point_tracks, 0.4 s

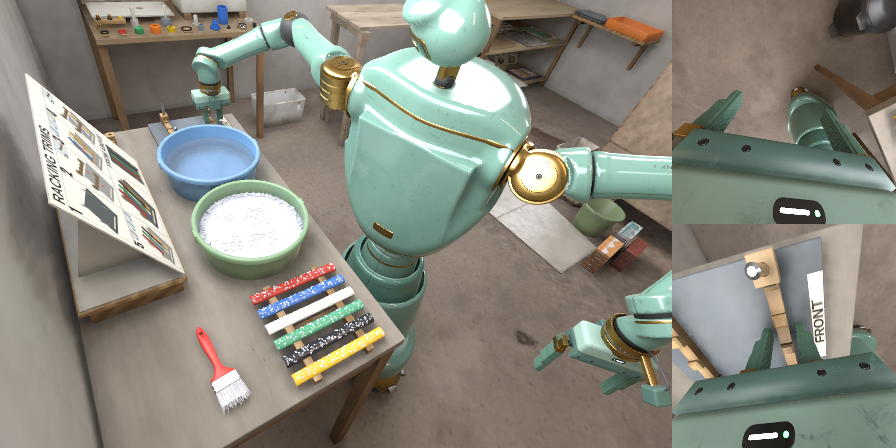R -420 -344 1260, -15 69 71, 83 -30 47, 32. L 424 269 654, -15 70 70, -94 -31 10, 110. Base. Camera 1520, 15 -69 -70
0: (209.4, 89.9, 1.175)
1: (205.2, 124.4, 1.248)
2: (220.1, 121.8, 1.272)
10: (619.9, 342.1, 0.570)
11: (536.4, 361.0, 0.660)
12: (610.1, 386.7, 0.647)
base: (0.000, 0.000, 0.000)

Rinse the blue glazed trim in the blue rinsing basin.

0: (208.5, 78.1, 1.148)
1: (204.3, 114.1, 1.221)
2: (219.5, 111.6, 1.245)
10: (619.9, 342.0, 0.570)
11: (536.4, 360.9, 0.660)
12: (610.1, 386.7, 0.647)
